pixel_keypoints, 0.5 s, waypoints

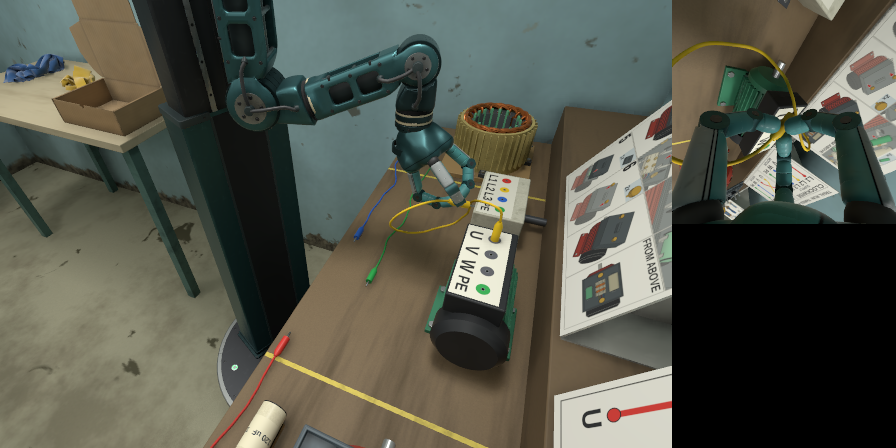R 213 -36 654, 59 80 16, 63 -33 -70, 9, tips 0 -14 136, 9 5 135, -13 7 136. Base. Camera 1355, -5 -76 -65

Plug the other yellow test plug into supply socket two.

R600364528635448526643437554t500507495i500499501m508491491 B500500500
